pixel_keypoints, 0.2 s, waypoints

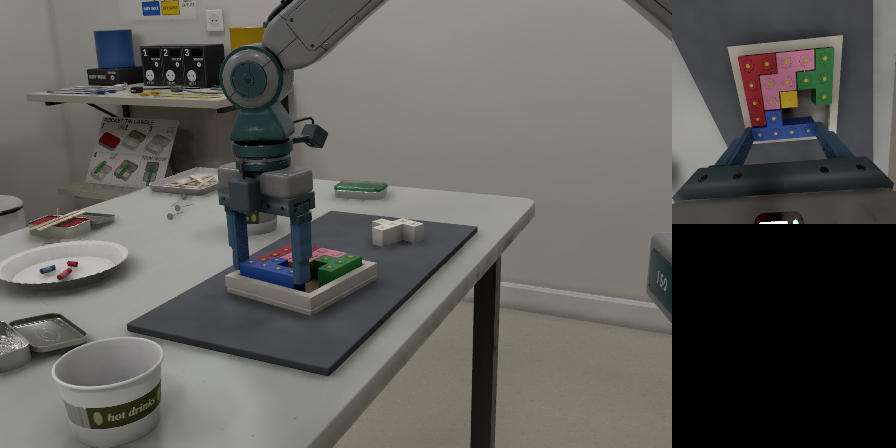R -79 50 858, 4 96 28, 80 14 -58, 86. Camera 344, -3 -96 -29

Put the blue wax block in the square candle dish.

R427419502404554499466576504
